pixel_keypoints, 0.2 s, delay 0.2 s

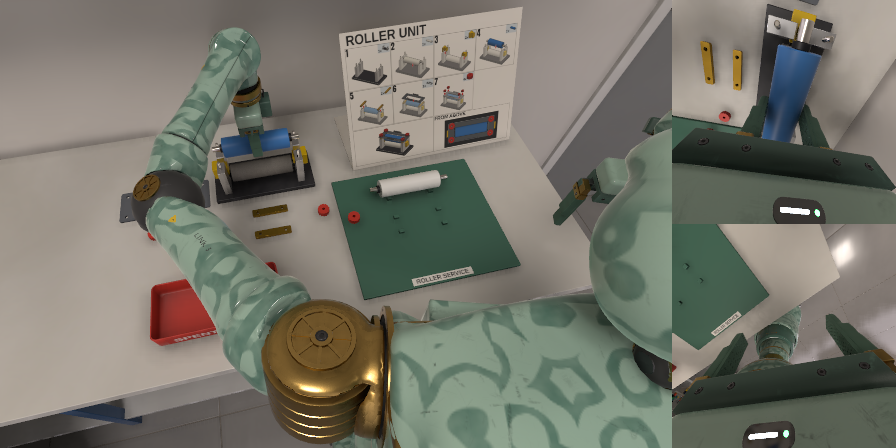R 424 -4 612, -1 53 85, 99 14 -8, 110. L -171 -175 813, 0 53 85, -22 -83 51, 42. Base. Camera 1584, 0 -53 -85

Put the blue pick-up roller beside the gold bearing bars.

R812424500 L412344462422397464424425469 B500500500
